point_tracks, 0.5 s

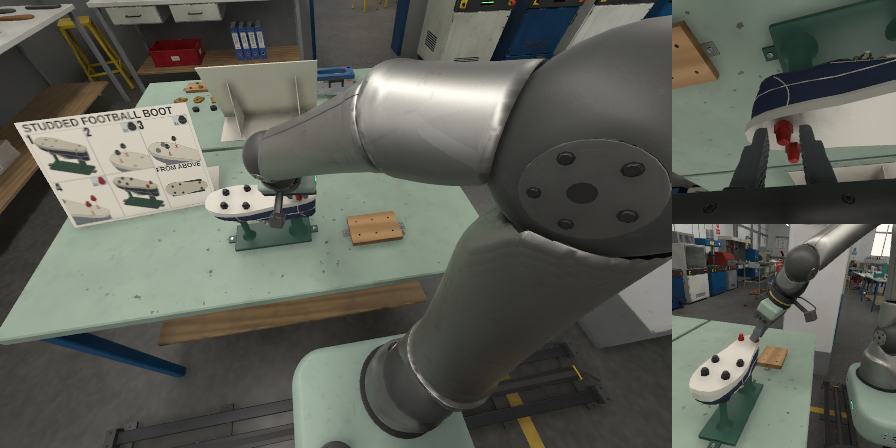R -92 -73 613, 5 13 99, -100 2 4, 27. Camera 631, 0 -61 -79
0: (284.3, 177.1, 0.494)
1: (306.2, 192.4, 0.612)
2: (286.9, 192.9, 0.614)

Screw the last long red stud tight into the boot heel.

0: (289.2, 156.8, 0.514)
1: (306.8, 191.0, 0.620)
2: (287.6, 193.9, 0.617)
